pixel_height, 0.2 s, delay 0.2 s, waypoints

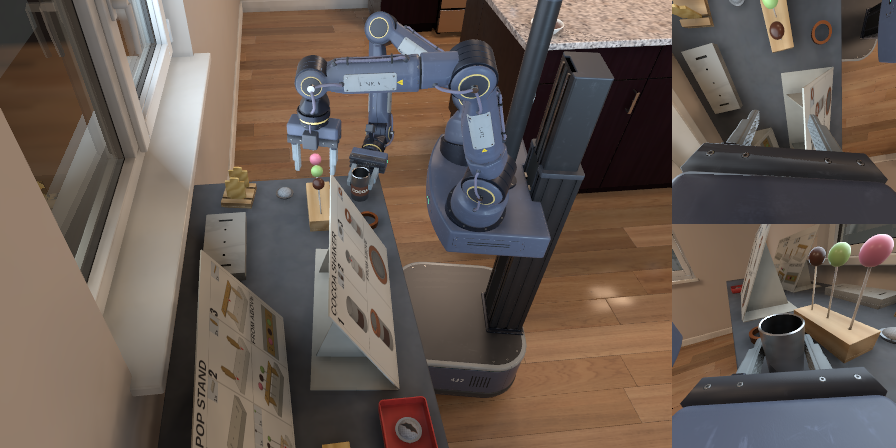R 76 1005 1231, -30 17 -94, -95 0 30, 53. L -44 748 976, 0 100 0, 98 0 -20, 70. Base. Camera 1058, 0 69 72, 100 0 0

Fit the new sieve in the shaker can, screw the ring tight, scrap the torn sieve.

R359182051502500500490 L295139295500553500504 B500500500
